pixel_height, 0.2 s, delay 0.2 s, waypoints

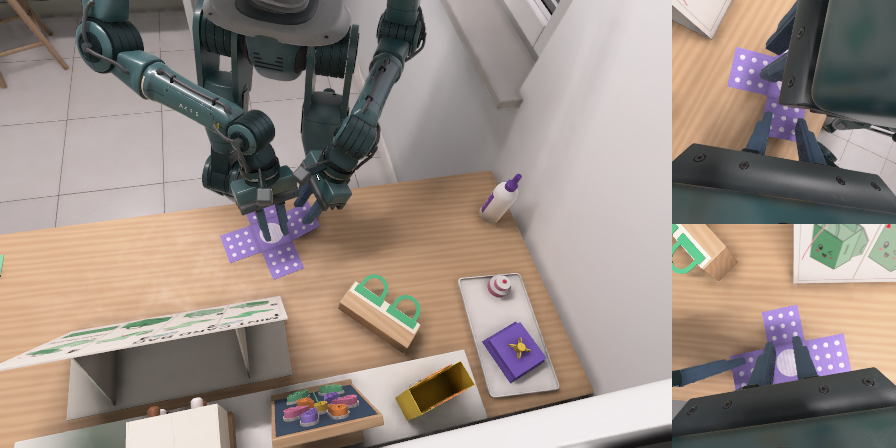R -57 750 402, 18 90 -40, -90 -1 -43, 25. L -1 761 458, -39 90 -18, -42 0 91, 33. Base. Camera 812, 7 87 49, 100 -8 0

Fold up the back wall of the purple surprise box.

R280246062506501503491 L307209048492501517500 B499500500
